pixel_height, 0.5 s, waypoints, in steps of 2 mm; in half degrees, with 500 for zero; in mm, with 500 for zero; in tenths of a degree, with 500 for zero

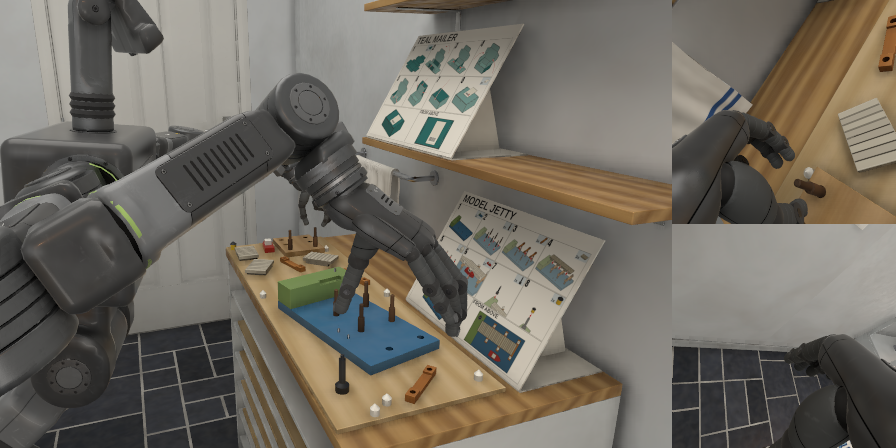R 63 241 518, 0 100 0, 97 0 -25, 96, tips 15 -12 123, 21 106 124, 4 106 125, -13 107 122, -28 104 102. L -63 440 1567, 0 100 0, -99 0 16, 39, tips 15 -20 124, 24 -73 126, 7 -74 126, -10 -40 66, -21 -39 59. Base. Camera 1295, 0 27 96, 100 0 0

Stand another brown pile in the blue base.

R395309527500498500500 L314237402501501500481t500492500i500512500m500512500r500500500l501500499 B500500500
